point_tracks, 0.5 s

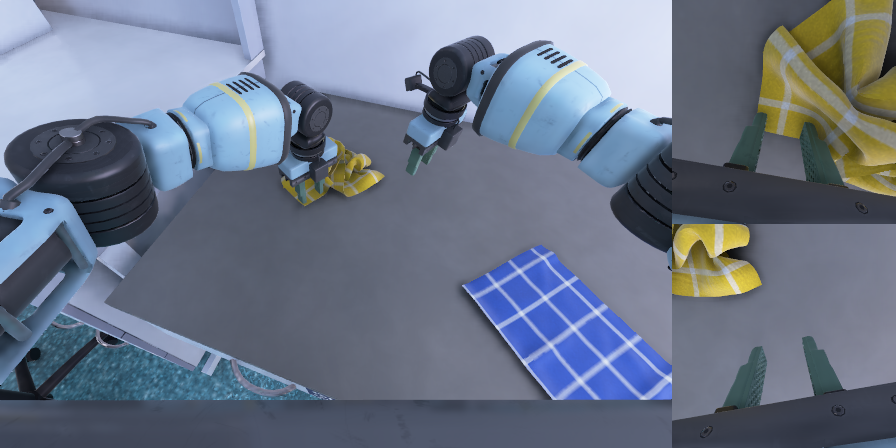R 174 -128 625, -7 52 85, 74 -55 39, 38. L -56 -71 660, -2 57 82, 77 -51 37, 35. Base. Head 0 54. Camera 1265, 0 -58 -81
0: (438.8, 114.4, 0.523)
1: (409.3, 168.6, 0.613)
2: (426.6, 155.6, 0.636)
10: (306.5, 149.6, 0.561)
11: (319.5, 185.3, 0.671)
12: (299.4, 197.2, 0.650)
base: (0.000, 0.000, 0.000)
head: (-0.001, 0.951)

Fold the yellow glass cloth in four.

0: (438.8, 114.4, 0.523)
1: (409.4, 168.5, 0.613)
2: (426.5, 155.6, 0.636)
10: (306.6, 151.2, 0.565)
11: (319.5, 186.4, 0.674)
12: (299.5, 198.3, 0.653)
